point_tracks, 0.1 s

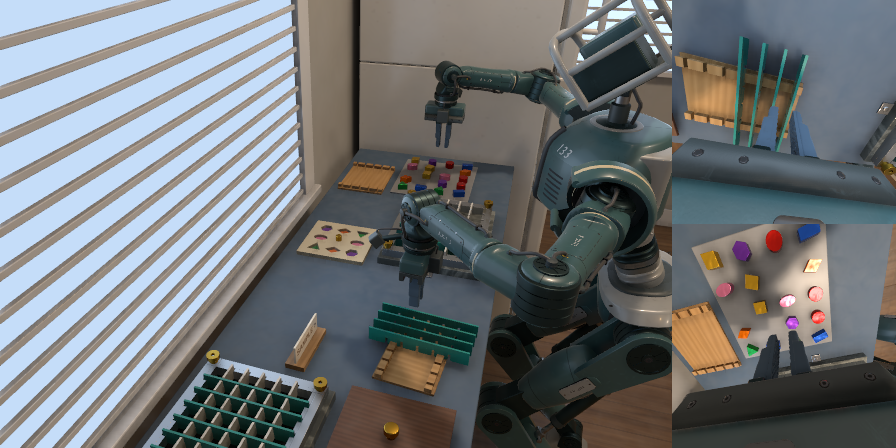R 320 -244 1706, 2 86 50, 95 15 -29, 14. L 163 149 1157, 2 86 51, 38 -48 79, 17. Base. Camera 799, -1 -86 -51
0: (444.7, 103.0, 1.646)
1: (435.8, 141.1, 1.711)
2: (447.2, 142.3, 1.701)
10: (418.2, 246.5, 1.096)
11: (417.5, 290.6, 1.172)
12: (412.6, 301.2, 1.142)
base: (0.000, 0.000, 0.000)

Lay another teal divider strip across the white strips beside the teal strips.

0: (444.8, 103.0, 1.646)
1: (435.8, 141.1, 1.711)
2: (447.2, 142.4, 1.701)
10: (415.0, 263.9, 1.056)
11: (414.2, 308.8, 1.131)
12: (408.9, 320.0, 1.102)
